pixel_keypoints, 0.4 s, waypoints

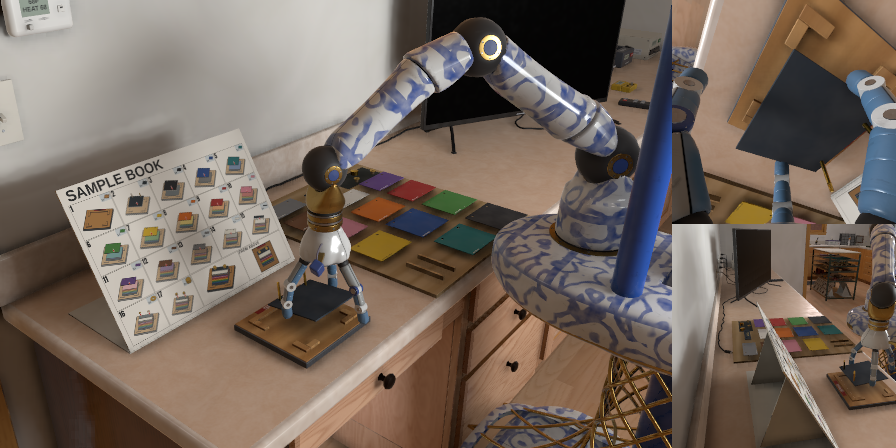R -19 137 1221, 0 91 42, -79 -26 55, 134, tips 0 -82 147, 64 33 148, -63 33 149. Base. Camera 1492, 1 -89 -45

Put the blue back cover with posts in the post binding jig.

R479539496510650500450610493t500500500i487498502m513498502 B500500500
